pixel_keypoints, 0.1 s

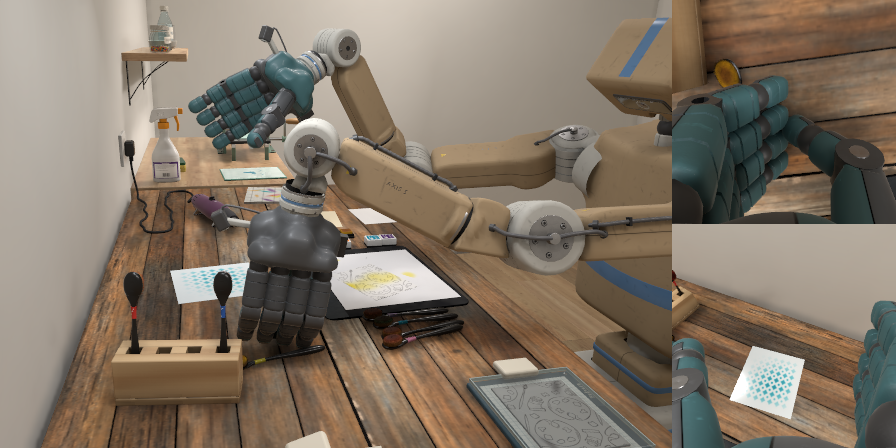R -184 -173 1044, -70 64 -31, -59 -27 77, 156, tips 0 -97 180, 43 93 184, 14 93 184, -14 93 184, -43 93 184. L -87 148 836, -21 94 28, -12 -31 94, 0, tips 0 12 180, 43 -7 183, 14 -7 183, -14 -7 183, -43 -7 183. Camera 433, 3 -95 -30

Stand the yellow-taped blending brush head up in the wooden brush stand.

R446299500t500500500i500500500m500500500r500500500l500500500 L455534498439644498440653498t500499500i500500499m500500499r500500499l500500499
